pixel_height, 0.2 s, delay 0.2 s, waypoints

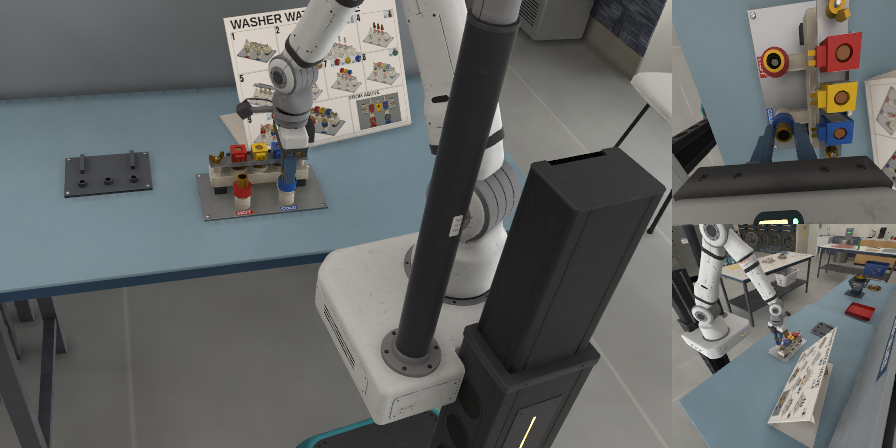R -25 817 1099, 0 100 0, -23 -1 97, 27. Base. Camera 893, 6 65 76, 100 -9 0

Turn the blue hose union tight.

R287171077500401499499 B499500500
